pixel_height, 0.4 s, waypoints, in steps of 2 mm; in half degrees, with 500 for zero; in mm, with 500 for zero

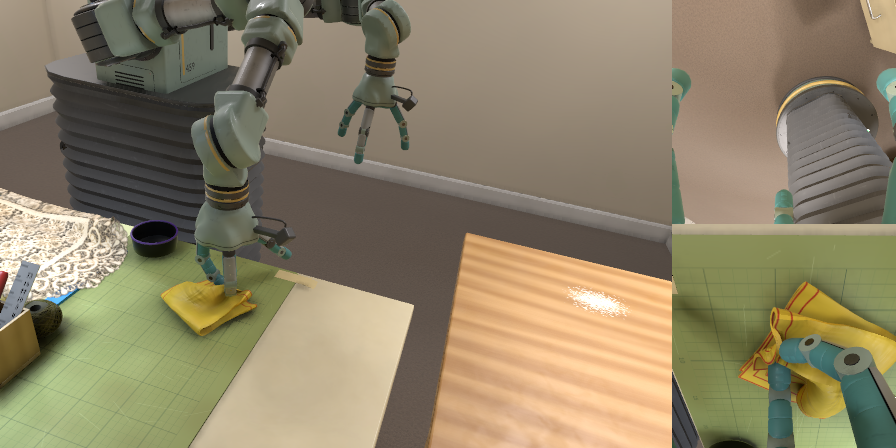R -116 498 634, 0 100 0, -73 0 -68, 70, tips 0 -113 127, 8 0 143, -9 1 144. L 111 396 1026, 0 100 0, -30 0 -96, 142, tips 0 82 147, 71 -41 147, -71 -41 147. Camera 1273, 5 50 86, 99 -10 0

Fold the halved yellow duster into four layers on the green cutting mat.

R227288384500500500485i490499496m510498495 L368143438500500500500
